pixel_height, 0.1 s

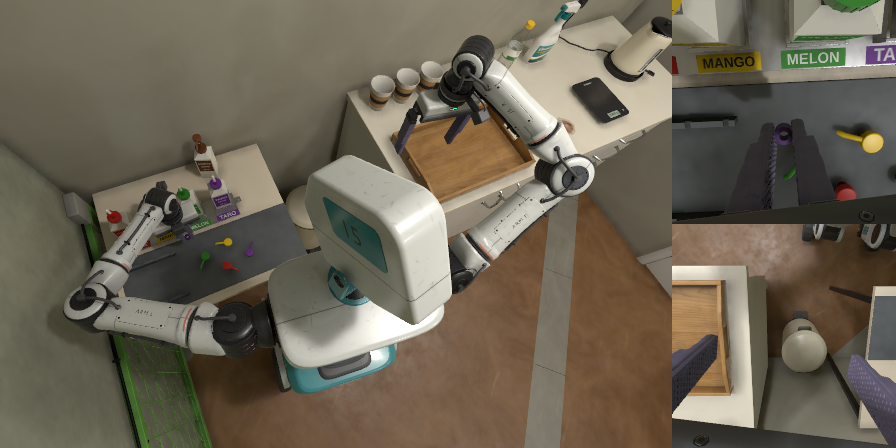R 306 710 533, 0 100 0, -96 0 -29, 128. L -356 1136 416, 0 100 0, 86 0 52, 16. Base. Camera 1231, 11 91 39, 99 -12 0

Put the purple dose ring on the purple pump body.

R423142521 L189223134500500500496 B500500500
